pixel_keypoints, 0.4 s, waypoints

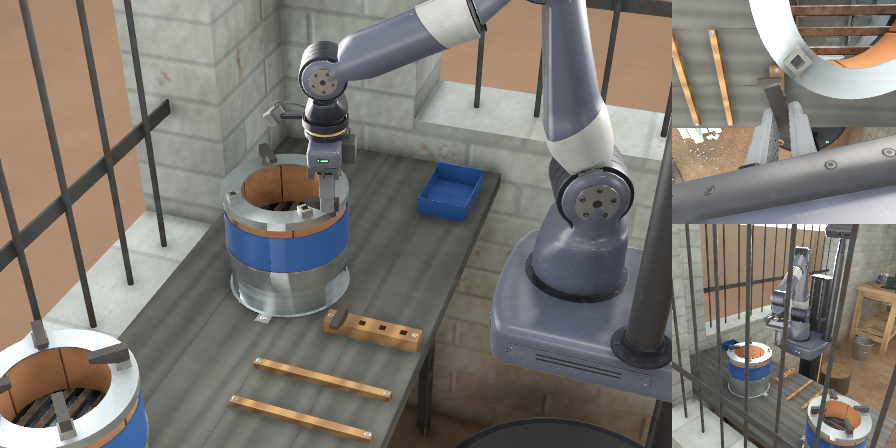R -13 -37 1493, 2 82 57, 8 -57 82, 13. Base. Camera 1073, -2 -82 -57

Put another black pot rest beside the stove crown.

R471338508469443513478435502 B500500500
